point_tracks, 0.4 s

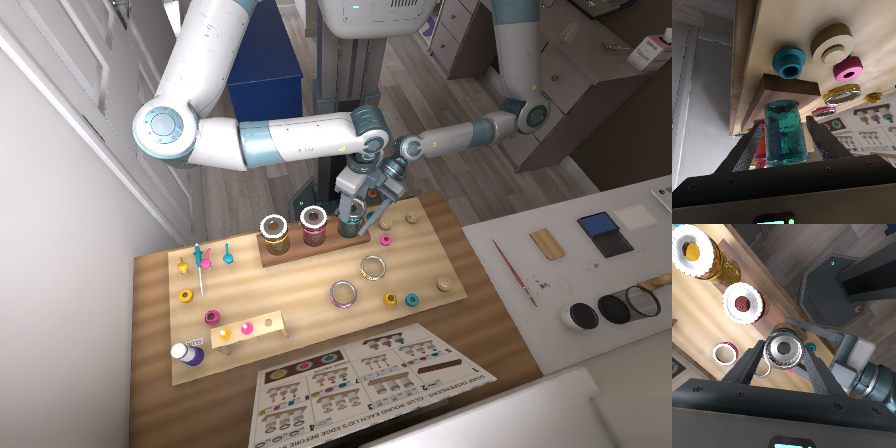R 44 -49 793, -6 49 87, 55 -71 44, 71. L 41 -8 870, -61 78 13, 72 62 -31, 81. Base. Camera 1656, 5 -49 -87
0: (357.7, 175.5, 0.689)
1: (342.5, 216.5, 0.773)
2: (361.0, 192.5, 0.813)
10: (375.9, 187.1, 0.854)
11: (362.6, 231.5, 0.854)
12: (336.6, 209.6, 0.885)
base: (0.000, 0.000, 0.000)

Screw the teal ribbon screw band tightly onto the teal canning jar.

0: (357.8, 174.1, 0.684)
1: (344.0, 214.3, 0.771)
2: (360.6, 192.8, 0.806)
10: (375.8, 187.3, 0.853)
11: (362.5, 231.8, 0.854)
12: (336.5, 209.8, 0.885)
